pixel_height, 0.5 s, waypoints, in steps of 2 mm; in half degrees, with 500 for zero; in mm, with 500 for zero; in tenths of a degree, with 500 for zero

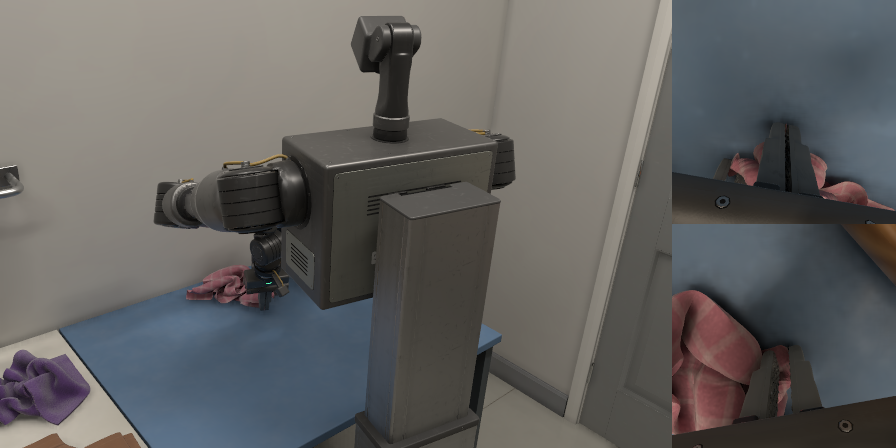R -144 942 1602, -1 100 -5, 100 1 5, 12. L -158 936 1515, -9 96 26, -94 0 -34, 2. Base. Camera 1755, 2 41 91, 100 -4 0

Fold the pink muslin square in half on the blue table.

R269290405500500500497 L263304409500500500498 B500500500
